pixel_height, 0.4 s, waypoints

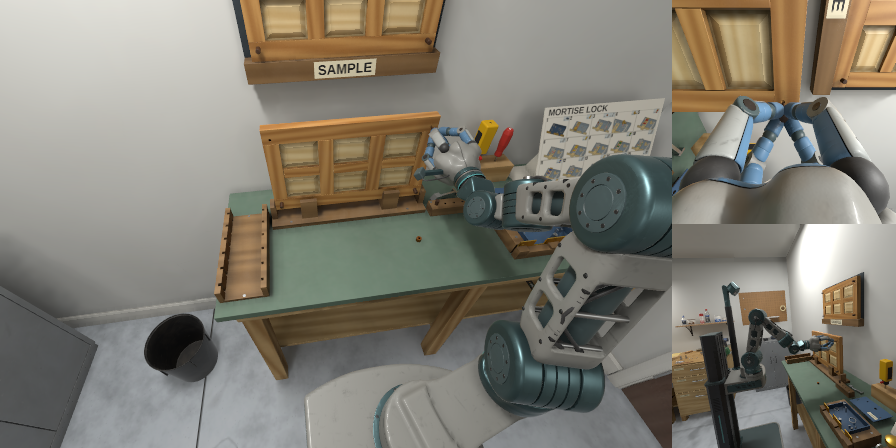R 258 408 653, -15 0 99, 70 -71 10, 6, tips 0 -13 156, 12 0 157, 0 12 157, -13 0 157. Base. Head -9 49. Camera 656, 0 75 66, 100 0 0

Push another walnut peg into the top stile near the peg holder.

R435132249500500500494t500513493i478500486m500479487r520500487 B500500500
